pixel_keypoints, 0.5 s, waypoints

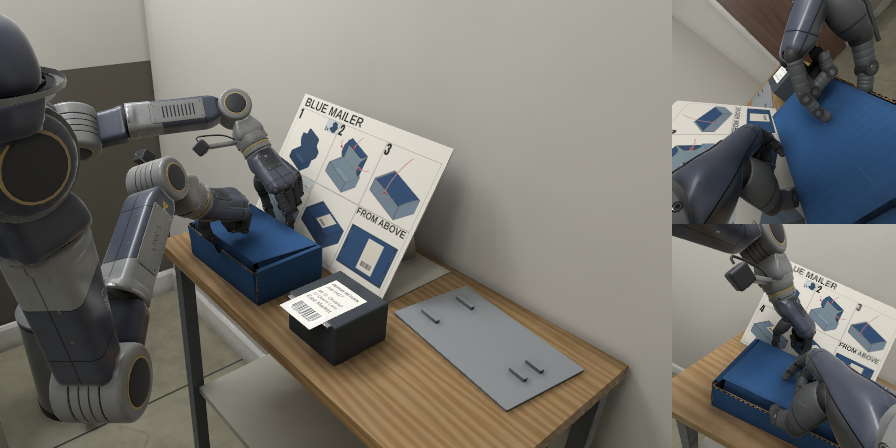R -204 16 1066, -8 67 74, 74 -46 49, 23, tips 16 23 123, 15 79 126, 7 44 66, -10 42 59, -22 40 54. L -111 -9 1159, 15 86 50, -64 -30 71, 32, tips 15 -14 124, 15 -79 125, 6 -43 75, -10 -40 66, -21 -39 60. Base. Camera 1402, 4 -89 -46

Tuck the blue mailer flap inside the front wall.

R386452508383527508395516502t500506500i502484498m500501497r499501497l501501497 L432412500437487500451498500i500499500m500500499r500500500l500500500 B500500500
